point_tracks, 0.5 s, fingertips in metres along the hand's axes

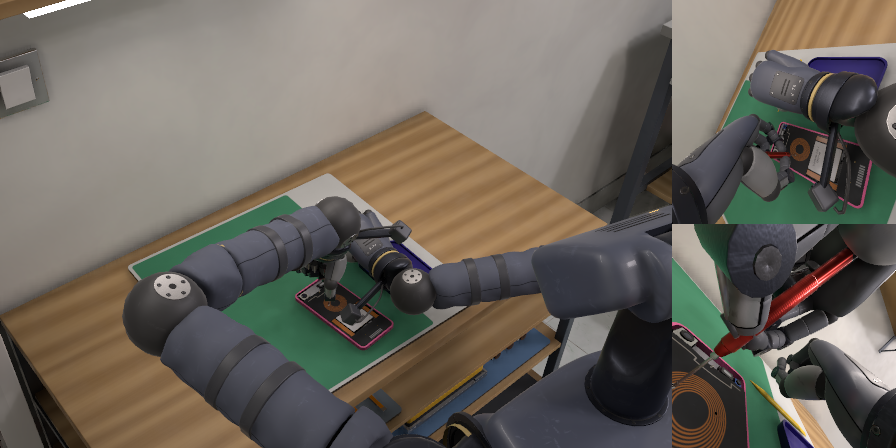R 4 24 1428, -27 -1 96, -50 -85 -15, 0, tips 35 65 102, 21 42 64, 5 40 64, -10 38 59, -22 38 55. L -15 115 1311, -8 87 49, 13 50 -86, 0, tips 18 -36 107, 19 -57 108, 6 -45 63, -11 -43 56, -22 -42 51. Base. Camera 1796, 2 -75 -66
0: (357.2, 238.1, 1.312)
1: (340.0, 241.1, 1.429)
2: (334.3, 231.6, 1.426)
3 thumb: (0.035, 0.065, 0.102)
4 index: (0.021, 0.042, 0.064)
5 middle: (0.005, 0.040, 0.064)
6 ring: (-0.010, 0.038, 0.059)
7 little: (-0.022, 0.038, 0.055)
10: (331.3, 229.8, 1.252)
11: (326.3, 296.6, 1.302)
12: (324.9, 289.6, 1.319)
13 thumb: (0.018, -0.036, 0.107)
14 index: (0.019, -0.057, 0.108)
15 middle: (0.006, -0.045, 0.063)
16 ring: (-0.011, -0.043, 0.056)
17 little: (-0.022, -0.042, 0.051)
base: (0.000, 0.000, 0.000)

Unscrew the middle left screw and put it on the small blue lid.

0: (357.1, 238.1, 1.313)
1: (339.9, 241.1, 1.430)
2: (334.3, 231.6, 1.427)
3 thumb: (0.034, 0.065, 0.102)
4 index: (0.021, 0.042, 0.065)
7 little: (-0.022, 0.037, 0.055)
10: (326.7, 230.8, 1.253)
11: (328.5, 297.6, 1.303)
12: (323.5, 291.2, 1.319)
13 thumb: (0.019, -0.044, 0.103)
14 index: (0.020, -0.052, 0.105)
16 ring: (-0.011, -0.043, 0.055)
17 little: (-0.021, -0.042, 0.051)
